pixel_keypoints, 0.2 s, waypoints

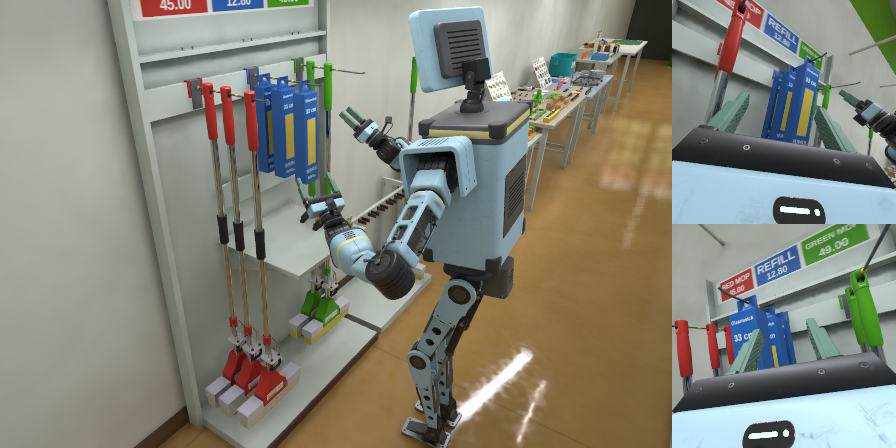R 38 -404 1756, -74 -67 -2, 37 -43 82, 60. L -69 -140 1529, -37 -86 34, 89 -22 41, 92. Base. Camera 961, 0 -89 -46

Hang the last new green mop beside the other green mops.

R534366500 L491481500 B499465501
